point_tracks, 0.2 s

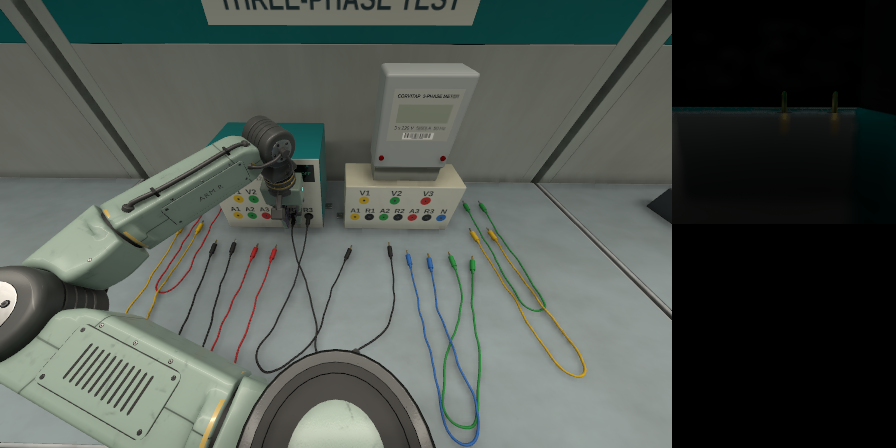R -117 -15 602, 0 53 85, 100 2 -1, 19. Base. Head 0 46. Camera 487, 0 -70 -72
0: (282.5, 188.1, 0.500)
1: (284.1, 217.5, 0.602)
2: (298.7, 217.7, 0.602)
base: (0.000, 0.000, 0.000)
head: (-0.001, 0.800)

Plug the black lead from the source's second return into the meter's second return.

0: (281.5, 186.2, 0.490)
1: (281.9, 216.4, 0.592)
2: (299.5, 216.6, 0.592)
